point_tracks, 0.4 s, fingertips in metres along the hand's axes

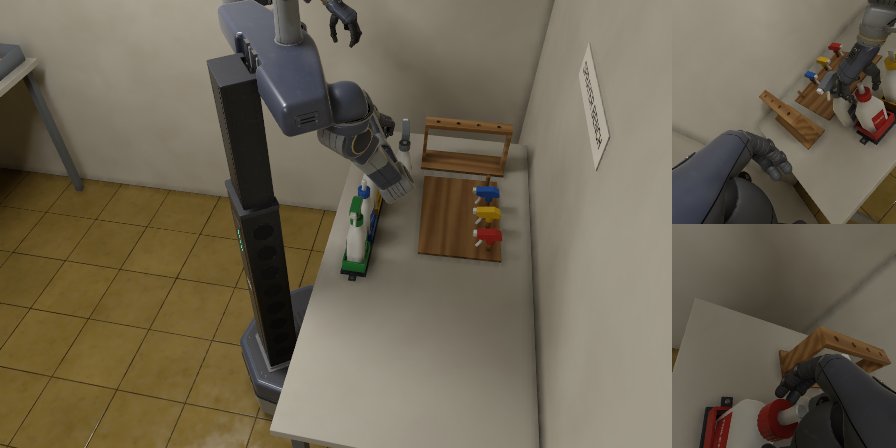R 138 -282 1877, 2 71 70, 66 -54 52, 48, tips 15 15 125, 24 78 126, 6 78 125, -10 41 63, -22 40 56. L 28 -635 1930, 2 70 71, -89 -31 33, 49, tips 15 -15 124, 23 -78 126, 6 -79 125, -10 -40 66, -22 -40 59. Base. Camera 1331, -3 -71 -71
0: (376.9, 109.1, 1.792)
1: (369.6, 144.2, 1.859)
2: (382.0, 135.0, 1.894)
3 thumb: (0.015, 0.015, 0.125)
4 index: (0.024, 0.078, 0.126)
5 middle: (0.006, 0.078, 0.125)
6 ring: (-0.010, 0.041, 0.063)
7 little: (-0.022, 0.040, 0.056)
10: (342.4, 5.9, 1.845)
11: (334.1, 37.9, 1.942)
12: (351.9, 41.8, 1.919)
13 thumb: (0.015, -0.015, 0.124)
14 index: (0.023, -0.078, 0.126)
15 middle: (0.006, -0.079, 0.125)
16 ring: (-0.010, -0.040, 0.066)
17 little: (-0.022, -0.040, 0.059)
base: (0.000, 0.000, 0.000)

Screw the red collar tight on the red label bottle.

0: (377.3, 109.0, 1.792)
1: (377.9, 145.5, 1.852)
2: (374.6, 133.7, 1.900)
6 ring: (-0.010, 0.041, 0.066)
7 little: (-0.022, 0.040, 0.059)
10: (342.3, 5.9, 1.845)
11: (334.0, 37.9, 1.942)
12: (351.8, 41.8, 1.919)
13 thumb: (0.016, -0.014, 0.124)
14 index: (0.023, -0.079, 0.126)
15 middle: (0.006, -0.078, 0.125)
17 little: (-0.021, -0.040, 0.059)
